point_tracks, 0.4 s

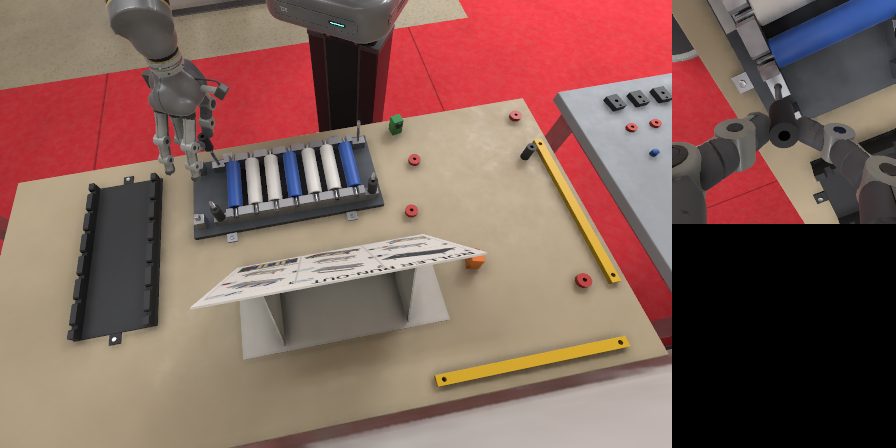R -294 -192 784, 2 50 87, -28 83 -47, 14, tips 0 -20 175, 30 95 176, 0 17 177, -30 95 176. Base. Camera 1594, -3 -44 -90
0: (179.5, 90.9, 0.680)
1: (204.8, 130.1, 0.792)
2: (197.6, 141.3, 0.776)
3: (0.000, -0.020, 0.175)
4: (0.030, 0.095, 0.176)
5: (0.000, 0.017, 0.177)
6: (-0.030, 0.095, 0.176)
base: (0.000, 0.000, 0.000)

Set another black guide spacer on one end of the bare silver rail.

0: (182.1, 95.4, 0.690)
1: (205.3, 135.8, 0.799)
2: (201.0, 142.4, 0.789)
3: (0.000, -0.007, 0.170)
5: (0.000, -0.003, 0.168)
